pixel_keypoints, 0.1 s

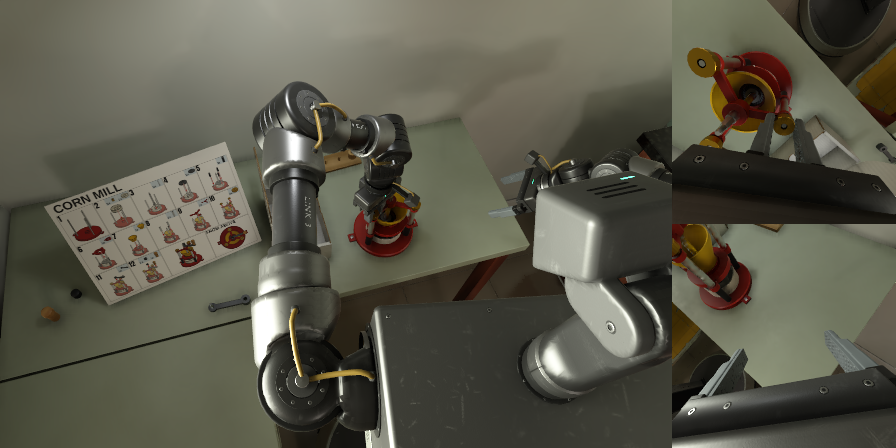R 434 -72 1197, -58 15 80, 44 -77 46, 108. L 93 -27 1120, -2 50 87, -72 59 -36, 27. Base. Camera 1128, 2 -50 -87

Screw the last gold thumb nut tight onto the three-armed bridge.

R705443500 L541441500528494498545471502 B500500500
